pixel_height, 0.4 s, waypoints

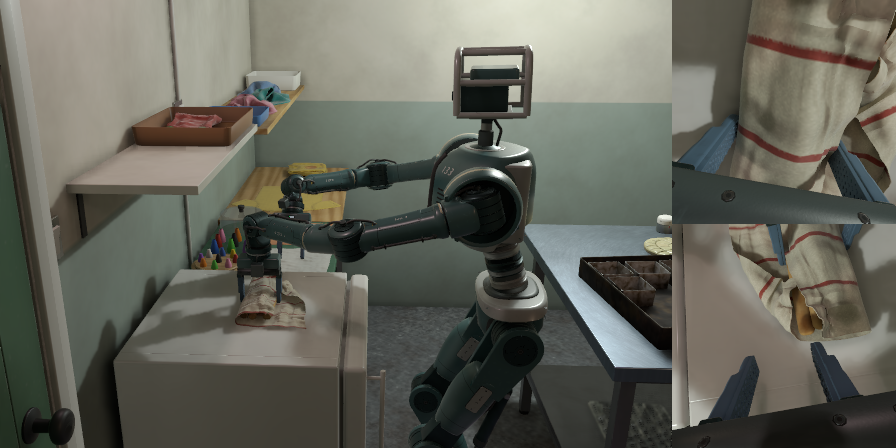R -131 692 1785, -2 84 -53, -100 0 2, 54. L -204 754 1625, 0 100 0, 100 0 -4, 87. Base. Camera 773, 0 32 95, 100 0 0

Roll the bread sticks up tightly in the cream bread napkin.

R290253080 L260296018500500500496 B500500500
